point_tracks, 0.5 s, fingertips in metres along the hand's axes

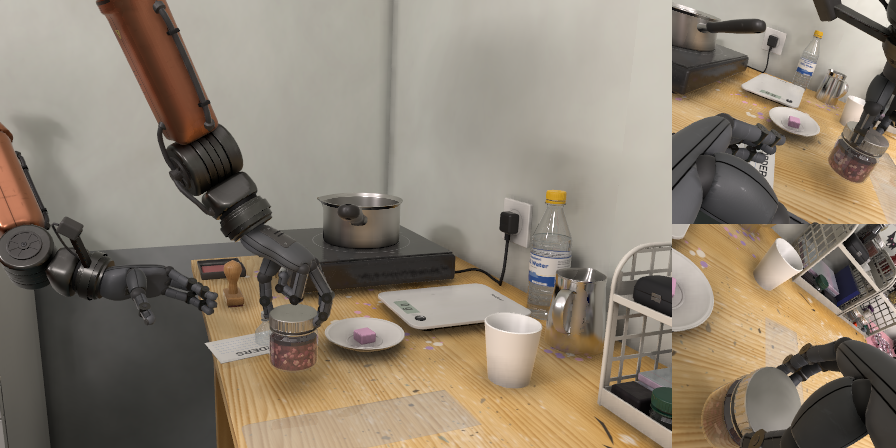R -54 110 719, -1 98 21, 96 7 -26, 51, tips 13 9 104, 20 73 105, 5 73 105, -8 36 46. L -203 109 761, 73 50 -47, -62 17 -77, 81, tips 13 10 103, 17 -88 105, 3 -90 105, -11 -90 102. Camera 362, 1 -98 -21
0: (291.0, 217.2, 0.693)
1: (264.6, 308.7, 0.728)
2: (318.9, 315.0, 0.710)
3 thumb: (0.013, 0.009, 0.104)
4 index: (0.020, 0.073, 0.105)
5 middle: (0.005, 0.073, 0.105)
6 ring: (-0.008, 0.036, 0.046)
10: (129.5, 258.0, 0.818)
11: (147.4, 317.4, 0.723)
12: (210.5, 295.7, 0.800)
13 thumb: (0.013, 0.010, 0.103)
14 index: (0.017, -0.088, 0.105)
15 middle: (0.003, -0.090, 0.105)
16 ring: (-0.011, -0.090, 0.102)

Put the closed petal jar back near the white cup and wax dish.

0: (368.4, 214.2, 0.711)
1: (345.7, 308.9, 0.728)
2: (387.2, 304.6, 0.744)
3 thumb: (0.015, 0.045, 0.095)
4 index: (0.018, 0.053, 0.103)
5 middle: (0.005, 0.055, 0.101)
10: (104.8, 237.5, 0.822)
11: (119.1, 293.8, 0.726)
12: (184.7, 274.6, 0.803)
14 index: (0.017, -0.089, 0.105)
